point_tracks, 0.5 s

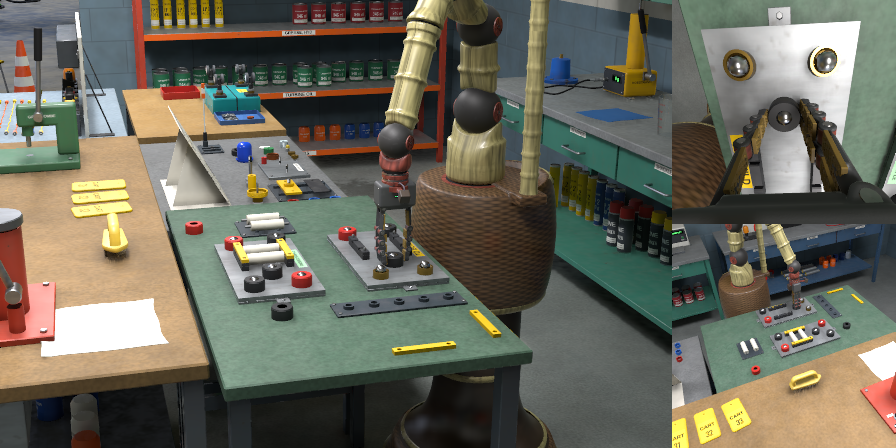R 140 70 2358, 0 95 31, -97 8 -24, 46. Base. Camera 832, 0 -95 -31
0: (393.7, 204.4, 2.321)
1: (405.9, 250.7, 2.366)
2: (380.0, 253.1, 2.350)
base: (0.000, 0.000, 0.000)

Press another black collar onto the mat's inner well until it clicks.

0: (393.8, 209.1, 2.325)
1: (404.4, 255.3, 2.369)
2: (381.6, 257.5, 2.355)
